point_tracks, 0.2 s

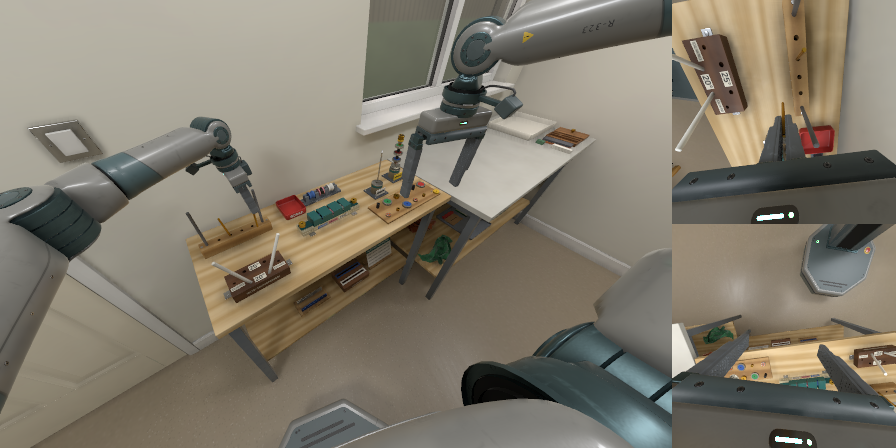R 224 -91 530, 0 72 70, -95 23 -23, 128. L -271 -51 739, 13 65 74, -58 -56 59, 6. Camera 630, 0 -71 -70
0: (447.8, 134.1, 0.446)
1: (455.6, 178.9, 0.547)
2: (402.6, 190.6, 0.512)
10: (236.0, 178.1, 0.650)
11: (251.3, 205.4, 0.747)
12: (254.2, 209.4, 0.731)

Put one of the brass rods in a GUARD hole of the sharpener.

0: (447.9, 134.2, 0.446)
1: (455.6, 178.9, 0.547)
2: (402.7, 190.6, 0.513)
10: (258.2, 181.0, 0.640)
11: (264.9, 211.5, 0.727)
12: (267.4, 214.8, 0.716)
